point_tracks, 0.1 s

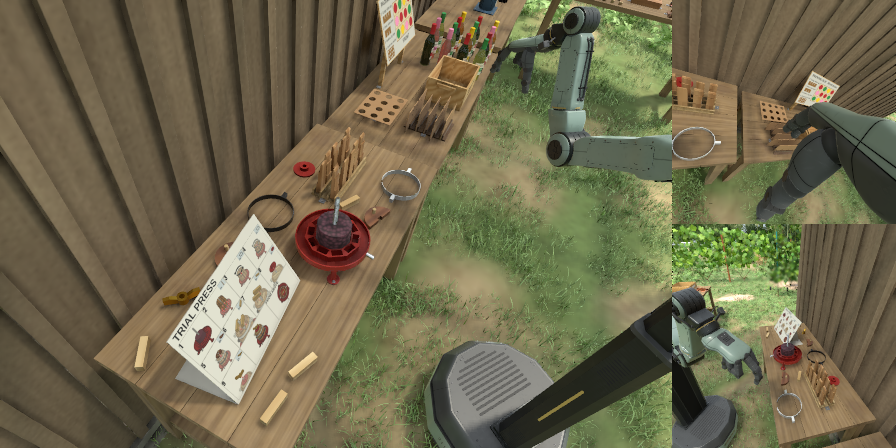R 572 -480 1350, -8 65 75, -47 -69 55, 115, tips 19 -13 147, 30 125 149, 8 126 150, -13 49 80. Base. Camera 1158, 8 -65 -75
0: (525.1, 40.7, 1.260)
1: (524.2, 87.3, 1.313)
2: (495.3, 66.7, 1.387)
3: (0.019, -0.013, 0.147)
4: (0.030, 0.125, 0.149)
5: (0.008, 0.126, 0.150)
6: (-0.013, 0.049, 0.080)
base: (0.000, 0.000, 0.000)

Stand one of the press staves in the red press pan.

0: (525.4, 40.7, 1.260)
1: (524.4, 87.3, 1.313)
2: (495.5, 66.7, 1.387)
3: (0.019, -0.013, 0.148)
base: (0.055, 0.000, 0.012)
